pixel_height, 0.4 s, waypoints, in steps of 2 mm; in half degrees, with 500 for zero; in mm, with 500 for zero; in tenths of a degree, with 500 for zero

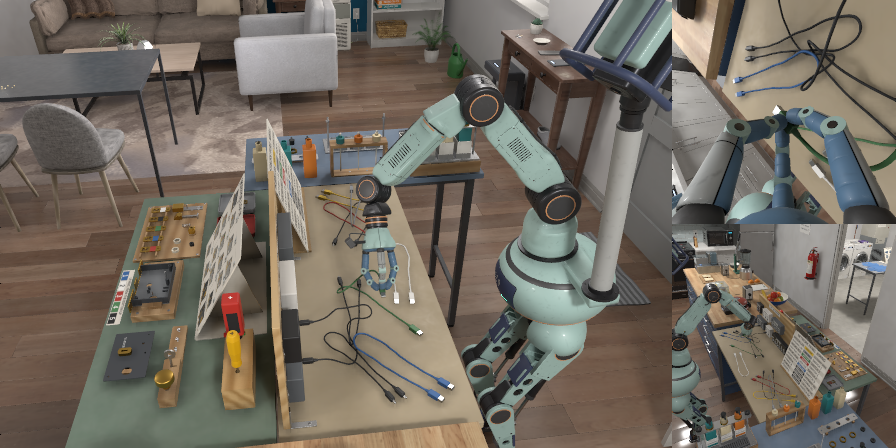R 102 972 1124, 6 77 -63, -5 63 77, 5, tips 0 -5 144, 12 5 146, -13 5 146. Base. Camera 1965, -1 57 82, 100 2 0

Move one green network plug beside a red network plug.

R368272500505553493495t500508496i482492490m517493490 B500500500
